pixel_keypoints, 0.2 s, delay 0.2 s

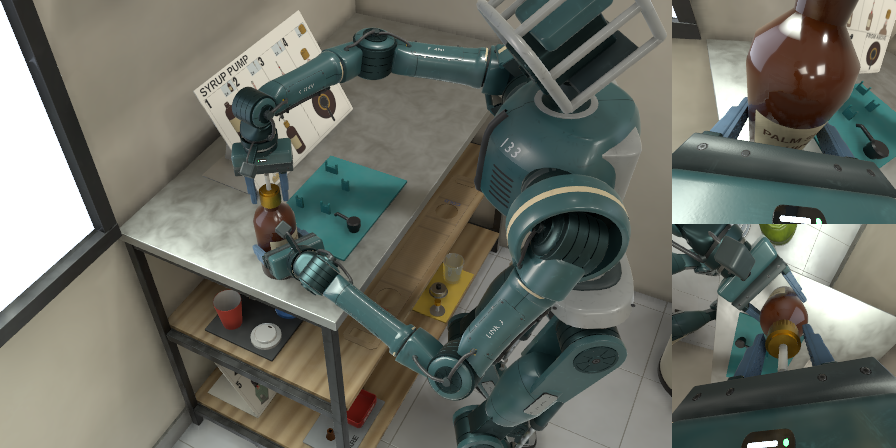R -132 -57 1428, 7 72 69, -100 10 0, 51. L -122 37 1518, -44 -28 85, 87 -38 32, 85. Base. Camera 1140, -7 -72 -69

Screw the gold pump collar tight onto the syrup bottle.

R425384500444440514423471485 L464552500461511499421538501 B500500500
